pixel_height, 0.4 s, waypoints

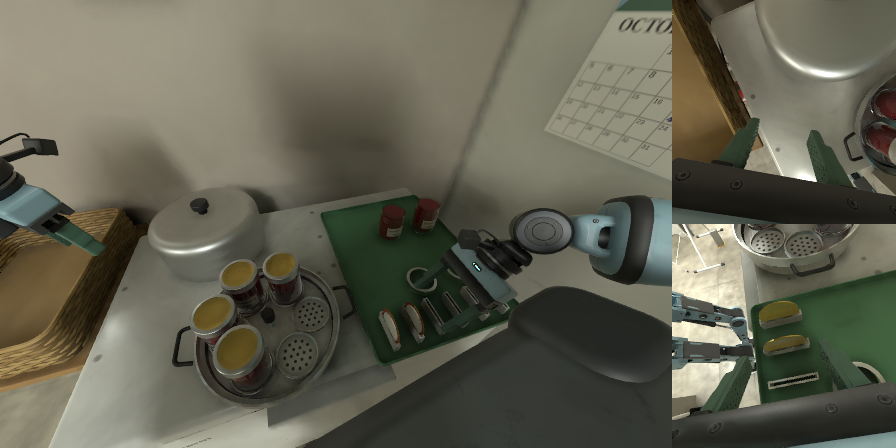R 188 414 225, -62 77 -17, -28 -1 96, 80. L -439 294 272, 4 99 17, 95 1 -31, 58. Base. Camera 496, 0 68 74, 100 0 0

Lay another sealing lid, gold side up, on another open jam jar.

R414315047500500500500 L079242203 B500500500
